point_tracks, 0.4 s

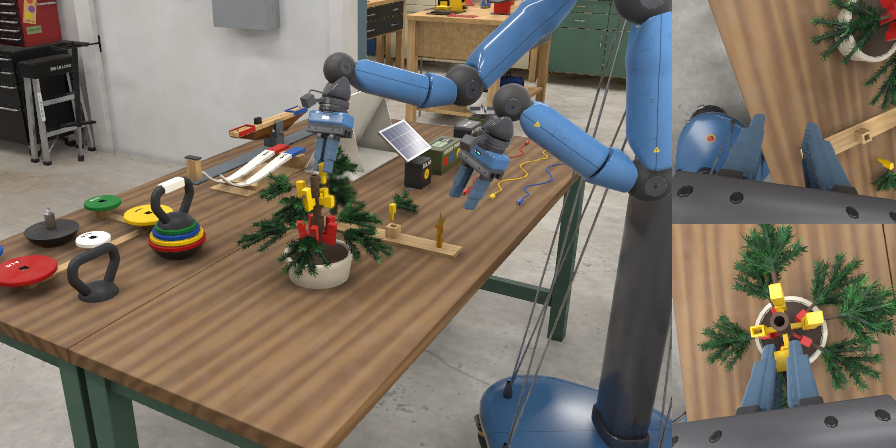R -29 -128 1604, -17 99 0, -87 -15 48, 13. L 271 -56 1514, -36 84 42, -50 -55 67, 40. Base. Camera 763, -1 -92 -39
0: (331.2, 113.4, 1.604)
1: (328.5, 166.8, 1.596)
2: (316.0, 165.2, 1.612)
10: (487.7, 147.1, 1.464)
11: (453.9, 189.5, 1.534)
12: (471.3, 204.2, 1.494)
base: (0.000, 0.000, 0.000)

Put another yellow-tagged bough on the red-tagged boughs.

0: (330.8, 117.7, 1.606)
1: (325.7, 170.7, 1.602)
2: (318.2, 169.6, 1.611)
10: (487.6, 147.2, 1.464)
11: (453.8, 189.6, 1.534)
12: (471.3, 204.3, 1.494)
